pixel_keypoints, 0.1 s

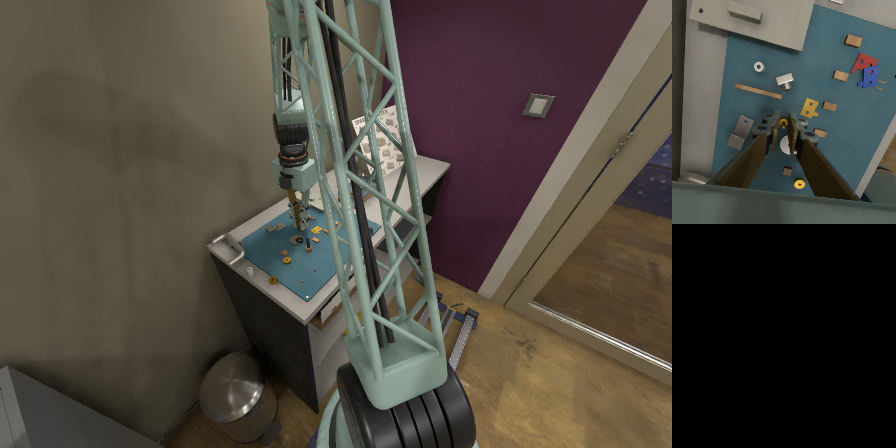R -128 -7 925, 0 78 63, 86 33 -40, 14. Head -53 39. Camera 618, 0 -77 -63

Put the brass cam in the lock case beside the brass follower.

R462444489462485487468489493 E501500
